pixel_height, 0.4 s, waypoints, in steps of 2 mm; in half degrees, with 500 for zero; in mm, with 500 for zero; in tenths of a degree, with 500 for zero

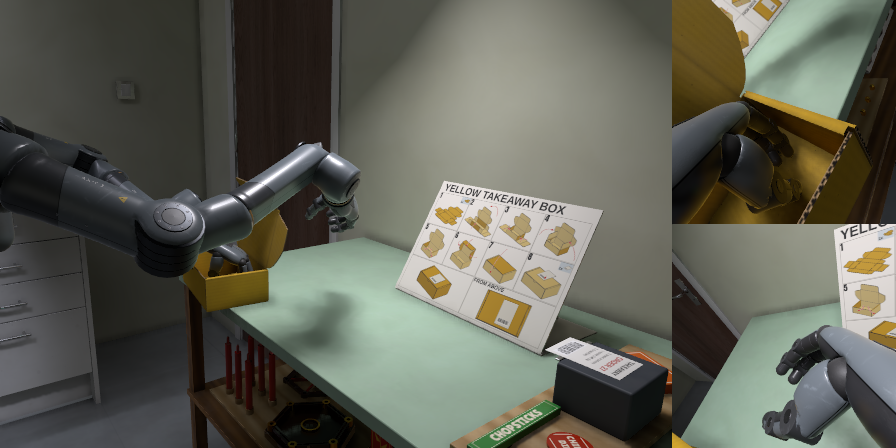R -28 257 1154, -59 56 59, 78 19 60, 44, tips 17 16 123, 26 77 124, 6 77 124, -15 77 121. L -240 441 1144, -2 100 -2, -100 -2 -2, 26, tips 17 -26 123, 25 -68 125, 6 -68 124, -15 -69 121. Base. Camera 1261, 0 23 97, 100 -2 0

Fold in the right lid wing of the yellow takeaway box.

R313244469498502505501t500500500i500500500m500500500r500500500 L229298401500500504504t500500499i500498501m500494502r500500500 B500500500
